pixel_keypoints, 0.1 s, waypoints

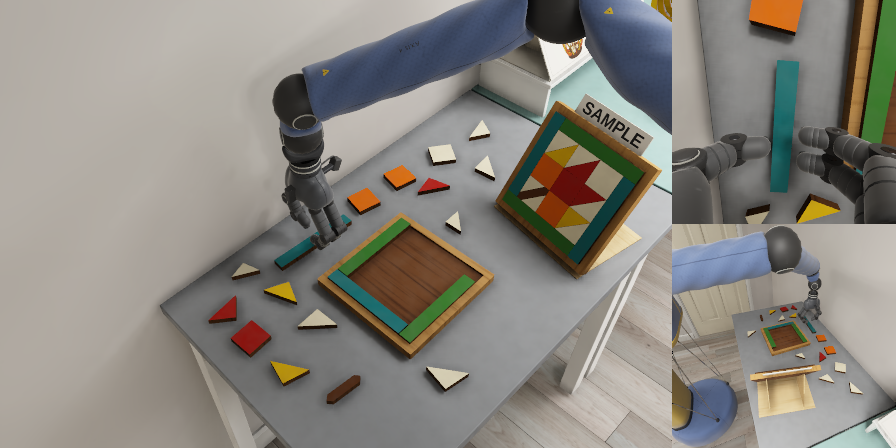R -47 16 1345, 5 68 73, 65 53 -54, 28, tips 0 -26 159, 15 24 160, -15 25 160. Base. Camera 1045, -6 -67 -74

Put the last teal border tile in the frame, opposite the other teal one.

R473458511471510509484526512t500500500i500500500m500500500 B500500499
